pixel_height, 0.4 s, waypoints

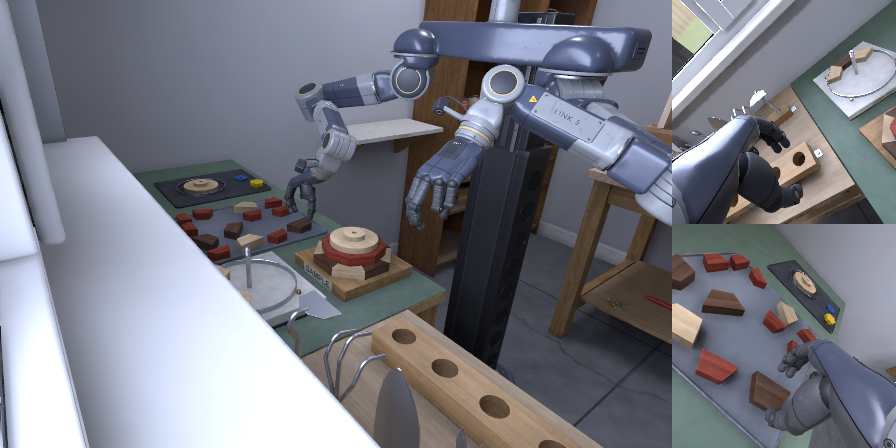R -76 476 1099, 0 100 0, -74 0 67, 50, tips 15 14 125, 24 79 125, 7 79 126, -10 40 66, -22 39 59. L 179 300 694, 0 100 0, 81 0 59, 52, tips 15 -14 124, 24 -80 125, 7 -80 125, -10 -40 66, -22 -39 60. Base. Camera 533, 2 42 91, 100 -4 0

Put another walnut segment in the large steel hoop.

R301220030500500500501t500500500i500500500m500500500r500500500l500500500 L430215233500500500499t500500500i500500500m500500500r500499500l500500501 B500500500
